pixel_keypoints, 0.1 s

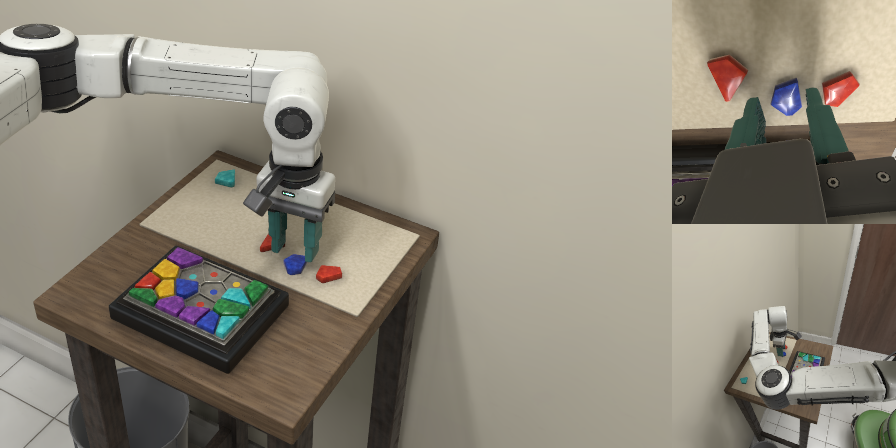R -57 30 1223, -4 77 63, 93 25 -25, 39. Base. Camera 836, 4 -78 -63

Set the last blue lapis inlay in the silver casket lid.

R459442509439535508478551508 B500500500
